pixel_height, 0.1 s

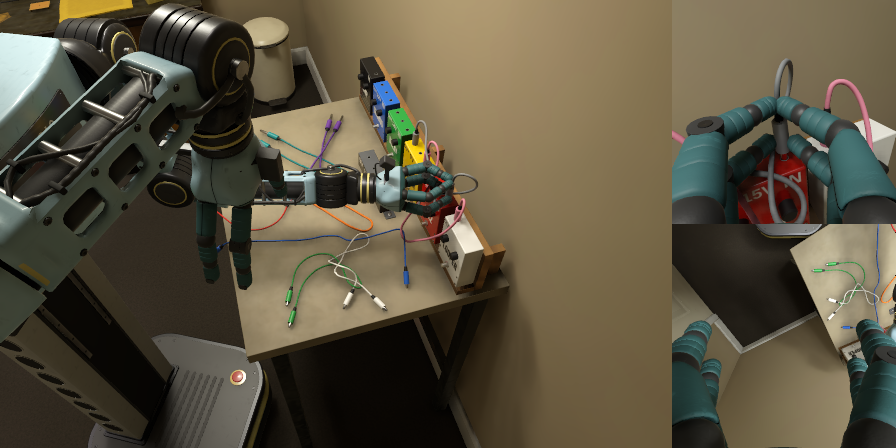R -118 442 352, 0 100 0, 23 0 97, 112, tips 19 -66 131, 19 66 131, -19 66 131, -19 -66 131. L 182 714 648, 100 -3 -8, -8 12 -99, 0, tips 19 0 130, 19 -12 130, -19 -14 131, -19 10 130. Base. Camera 888, -3 78 62, 100 4 0

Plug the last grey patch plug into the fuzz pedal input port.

R249226445500500500500 L445193162500500501500t500493496i500513495m500516493r500485493 B500500500
